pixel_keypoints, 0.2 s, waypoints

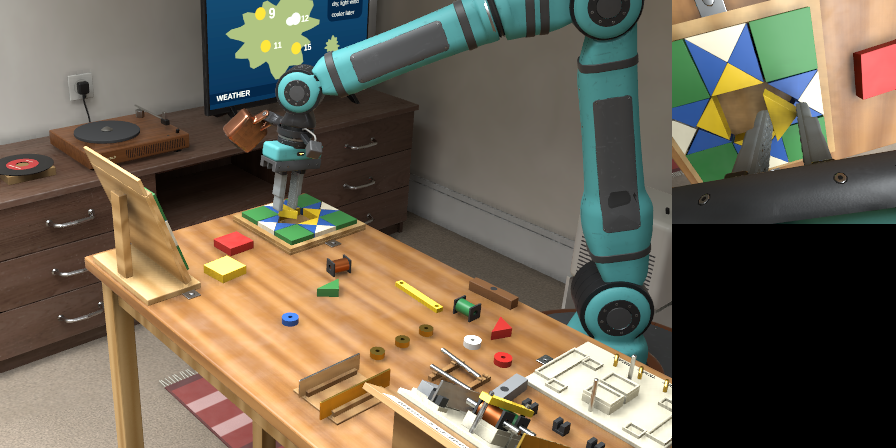R -98 -40 1618, -15 93 32, -74 11 -66, 25. Base. Camera 702, 3 -91 -42

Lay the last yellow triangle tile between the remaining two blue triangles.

R457379500456467498442470502 B500500500
